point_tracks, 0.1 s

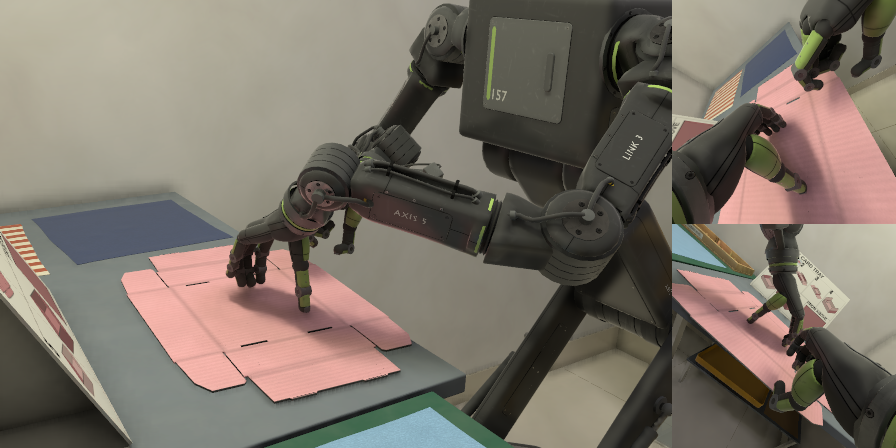R -20 44 1164, -32 95 0, -63 -22 -74, 27, tips 16 17 107, 16 76 108, 6 44 74, -10 40 66, -21 39 60. L -83 89 1069, -8 93 36, 68 32 -66, 88, tips 15 13 123, 21 -90 125, 4 -90 125, -12 -90 121, -28 -96 106. Base. Camera 438, 3 -95 -31
0: (347.4, 177.3, 1.164)
1: (331.9, 254.9, 1.182)
2: (311.8, 249.0, 1.146)
3: (0.016, 0.017, 0.107)
4: (0.016, 0.076, 0.108)
5: (0.006, 0.044, 0.074)
6: (-0.010, 0.040, 0.066)
7: (-0.021, 0.039, 0.060)
10: (280.3, 205.9, 1.026)
11: (300.3, 301.2, 1.033)
12: (251.9, 272.6, 1.105)
13: (0.015, 0.013, 0.123)
14: (0.021, -0.090, 0.125)
15: (0.004, -0.090, 0.125)
16: (-0.012, -0.090, 0.121)
17: (-0.028, -0.096, 0.106)
base: (0.000, 0.000, 0.000)

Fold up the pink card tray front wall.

0: (351.1, 183.0, 1.167)
1: (334.0, 260.2, 1.183)
2: (314.0, 253.6, 1.148)
4: (0.016, 0.076, 0.107)
6: (-0.011, 0.040, 0.066)
7: (-0.021, 0.040, 0.060)
10: (280.9, 207.0, 1.016)
11: (298.2, 301.3, 1.026)
12: (256.7, 276.8, 1.090)
13: (0.015, 0.002, 0.124)
14: (0.021, -0.085, 0.125)
15: (0.004, -0.086, 0.125)
16: (-0.012, -0.087, 0.122)
17: (-0.027, -0.087, 0.109)
